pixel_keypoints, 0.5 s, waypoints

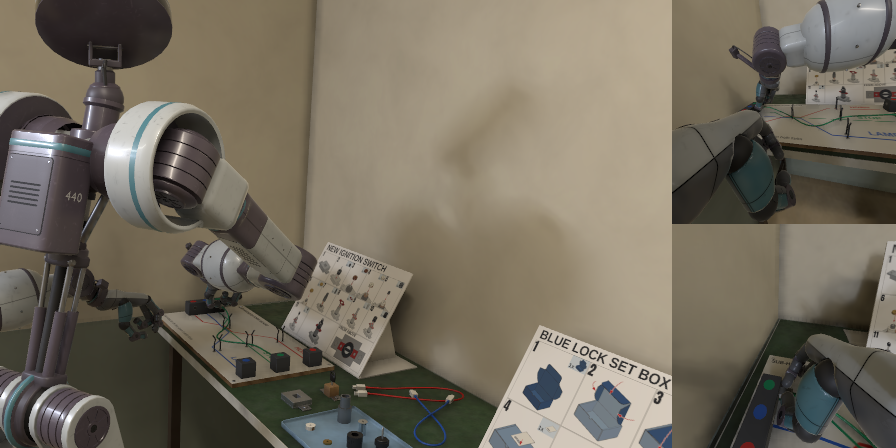R -364 262 2163, -29 79 54, 88 -1 47, 0, tips 21 43 132, 27 71 136, 9 56 79. L -508 306 1870, 45 89 7, -48 31 -83, 10, tips 24 -37 134, 26 -79 135, 8 -54 93. Base. Camera 1481, 6 -98 -17

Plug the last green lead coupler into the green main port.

R389585496381623502387621502t505517491i503482489m500500500 L294607501311668501319661501t500499499i500500500m500500500 B500500500
